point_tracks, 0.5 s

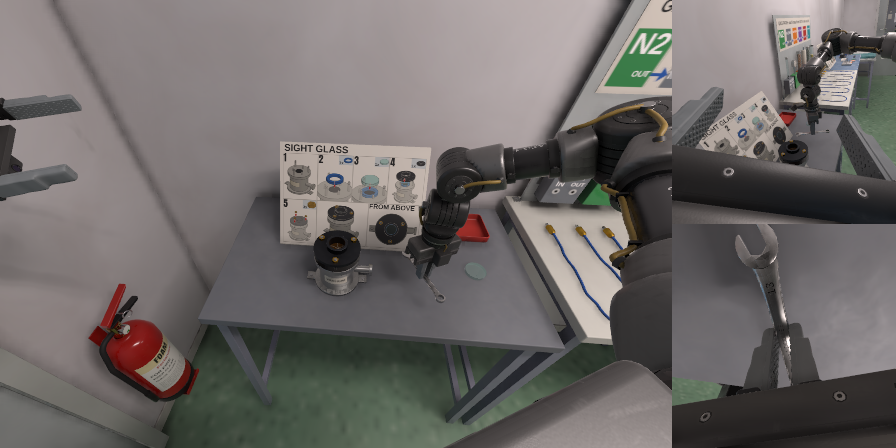R 221 121 705, 0 73 68, 94 -22 24, 12. L -340 -109 350, 94 -26 22, 33 85 -41, 110. Base. Camera 635, 0 -73 -68
0: (434.6, 237.8, 0.624)
1: (417.4, 272.7, 0.701)
2: (428.5, 269.4, 0.709)
10: (-57.5, 155.2, 0.324)
11: (58.8, 176.5, 0.324)
12: (65.9, 100.6, 0.377)
base: (0.000, 0.000, 0.000)

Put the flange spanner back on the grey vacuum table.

0: (433.4, 254.7, 0.654)
1: (418.6, 284.9, 0.735)
2: (426.1, 284.4, 0.736)
10: (-57.4, 155.3, 0.324)
11: (59.0, 176.7, 0.324)
12: (66.0, 100.7, 0.377)
